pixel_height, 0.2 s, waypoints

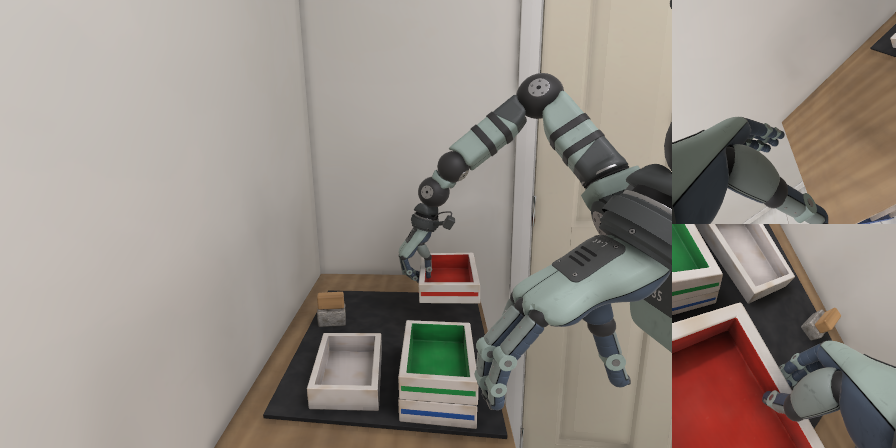R 180 412 997, 35 94 0, -94 35 1, 9, tips 14 29 104, 17 52 106, 4 50 105, -10 46 102. L 154 217 304, 0 100 0, 100 0 -2, 81, tips 13 10 103, 18 -89 104, 3 -89 105, -11 -90 102. Base. Camera 547, -2 26 96, 100 7 0

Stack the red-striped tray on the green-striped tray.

R419278146500500499491t501520492i500487496m499495498r500497499 L552376330500500500500 B500500500
